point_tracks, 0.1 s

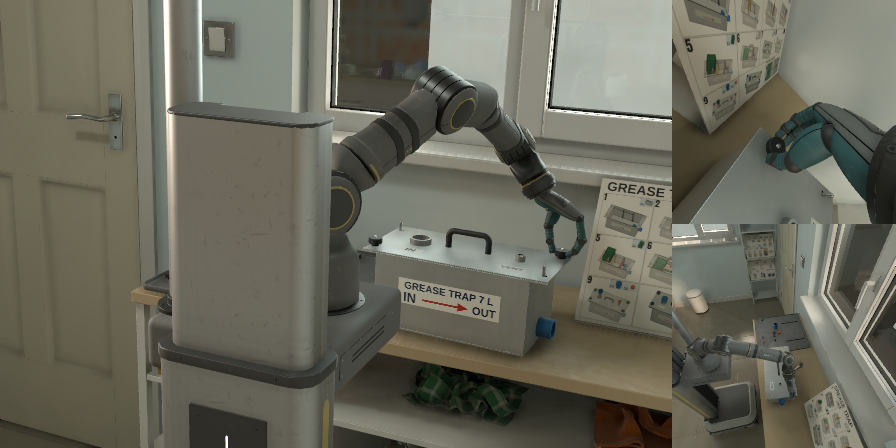R 426 47 1752, -3 96 28, 87 16 -46, 22, tips 12 21 105, 18 56 105, 3 54 105. Base. Camera 692, 3 -96 -28
0: (568.0, 186.1, 1.719)
1: (551.0, 246.2, 1.762)
2: (572.7, 250.0, 1.743)
3: (0.012, 0.021, 0.105)
4: (0.018, 0.056, 0.105)
5: (0.003, 0.054, 0.105)
base: (0.000, 0.000, 0.000)

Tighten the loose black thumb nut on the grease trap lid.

0: (567.9, 186.2, 1.720)
1: (550.1, 246.8, 1.759)
2: (573.4, 249.7, 1.746)
3: (0.012, 0.020, 0.105)
4: (0.018, 0.057, 0.105)
5: (0.003, 0.056, 0.105)
